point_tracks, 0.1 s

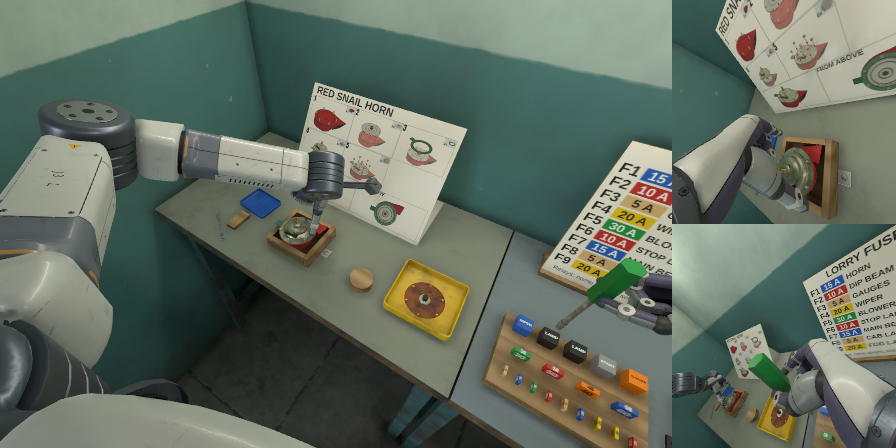R 374 94 432, -83 -13 54, 48 -65 59, 11, tips 15 29 124, 15 64 125, 7 45 63, -10 43 56, -22 42 51. L -58 -27 749, -21 67 71, 10 74 -67, 70, tips 15 12 123, 16 -101 125, 6 -43 74, -10 -40 66, -22 -39 59. Base. Head 24 48. Camera 645, 0 -67 -74
0: (742.8, 317.6, 0.367)
1: (609.2, 300.9, 0.422)
2: (608.5, 283.2, 0.441)
3: (0.015, 0.029, 0.124)
4: (0.015, 0.064, 0.125)
5: (0.007, 0.045, 0.063)
6: (-0.010, 0.043, 0.056)
7: (-0.022, 0.042, 0.051)
10: (319.4, 172.0, 0.663)
11: (311.4, 225.8, 0.719)
12: (309.6, 198.7, 0.778)
13: (0.015, 0.012, 0.123)
14: (0.016, -0.101, 0.125)
15: (0.006, -0.043, 0.074)
16: (-0.010, -0.040, 0.066)
17: (-0.022, -0.039, 0.059)
base: (0.000, 0.000, 0.000)
head: (0.420, 0.838)

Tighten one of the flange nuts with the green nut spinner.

0: (734.0, 313.5, 0.371)
1: (602.5, 294.3, 0.429)
2: (602.3, 283.1, 0.441)
3: (0.017, 0.041, 0.120)
4: (0.017, 0.053, 0.122)
7: (-0.022, 0.042, 0.050)
10: (318.9, 169.6, 0.659)
11: (311.5, 223.4, 0.716)
12: (309.4, 197.5, 0.773)
13: (0.015, 0.008, 0.124)
14: (0.015, -0.100, 0.125)
16: (-0.010, -0.040, 0.065)
17: (-0.021, -0.039, 0.059)
head: (0.418, 0.837)
